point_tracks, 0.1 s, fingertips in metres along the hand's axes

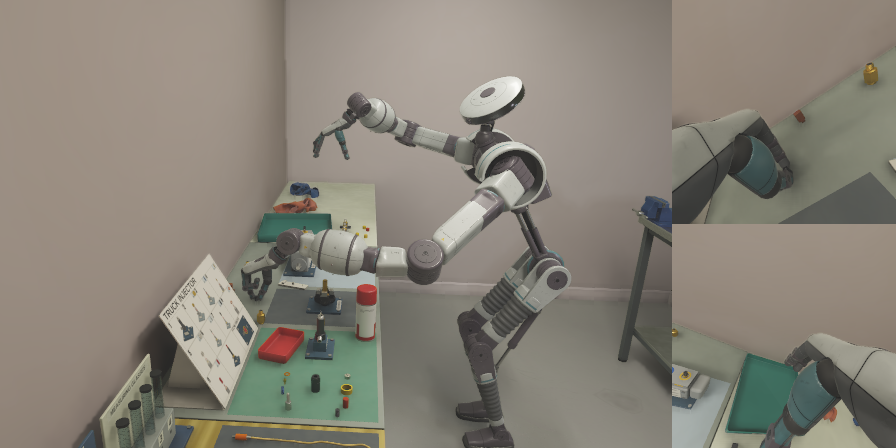R -20 -308 2346, -2 95 31, -96 -11 27, 119, tips 21 -14 152, 30 130 154, 6 130 155. L -283 249 1854, -9 95 31, 99 10 -3, 0, tips 21 -44 153, 24 -70 155, 9 -54 84. Base. Camera 834, 2 -95 -31
0: (330.8, 126.8, 2.308)
1: (345.4, 155.0, 2.327)
2: (315.6, 152.8, 2.364)
3 thumb: (0.021, -0.014, 0.152)
4 index: (0.030, 0.130, 0.154)
5 middle: (0.006, 0.130, 0.155)
10: (256.0, 262.4, 1.817)
11: (257.5, 294.2, 1.853)
12: (251.9, 293.6, 1.854)
13 thumb: (0.021, -0.044, 0.153)
14 index: (0.024, -0.070, 0.155)
15 middle: (0.009, -0.054, 0.084)
base: (0.000, 0.000, 0.000)

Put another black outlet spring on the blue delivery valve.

10: (256.5, 259.3, 1.817)
11: (258.0, 291.1, 1.854)
12: (252.4, 290.5, 1.855)
13 thumb: (0.022, -0.050, 0.151)
14 index: (0.025, -0.064, 0.153)
15 middle: (0.009, -0.055, 0.082)
